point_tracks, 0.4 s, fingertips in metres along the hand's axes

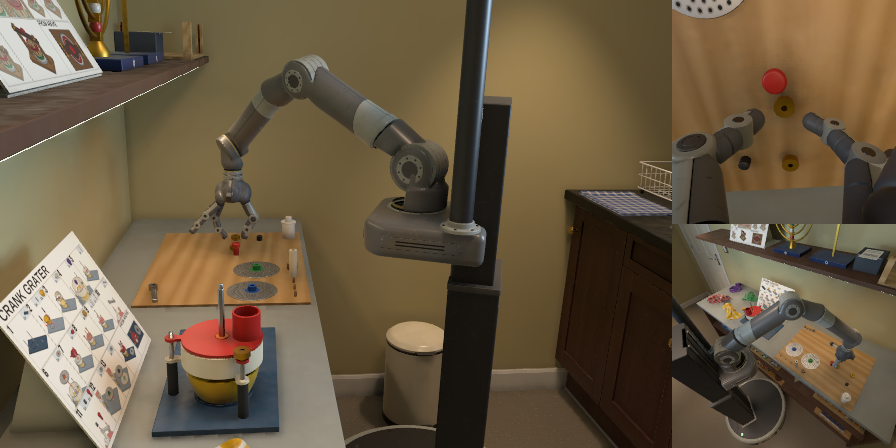R -325 26 2014, -2 96 28, -100 -3 2, 42, tips 0 -34 176, 30 124 157, 0 31 178, -30 124 157. Base. Camera 672, 3 -96 -28
0: (232.3, 194.7, 1.981)
1: (242.8, 231.5, 2.014)
2: (223.5, 230.9, 2.015)
3 thumb: (0.000, -0.034, 0.176)
4 index: (0.030, 0.124, 0.157)
5 middle: (0.000, 0.031, 0.178)
6 ring: (-0.030, 0.124, 0.157)
base: (0.000, 0.000, 0.000)

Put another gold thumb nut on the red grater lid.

0: (232.5, 197.3, 1.986)
1: (242.6, 234.1, 2.019)
2: (223.4, 233.3, 2.020)
6 ring: (-0.030, 0.125, 0.157)
